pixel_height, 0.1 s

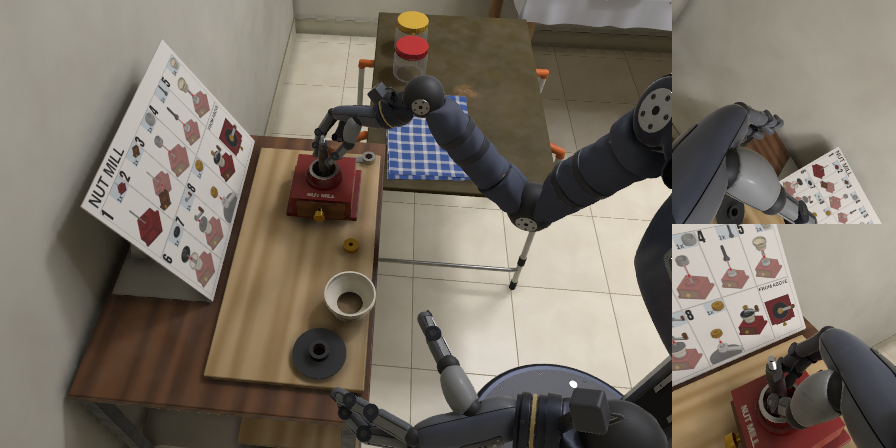R -26 769 753, -51 76 -41, -64 -1 77, 13, tips 15 32 124, 23 60 125, 6 59 125, -10 43 56, -22 42 51. L 47 538 233, -60 9 80, 75 -29 59, 96, tips 15 12 123, 21 -106 124, 4 -106 125, -13 -107 122, -28 -104 102. Base. Camera 900, -1 80 61, 100 1 0

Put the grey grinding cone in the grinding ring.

R324154131500500500505t500497500i500503500m500503500r500499500l500500500 L385359362
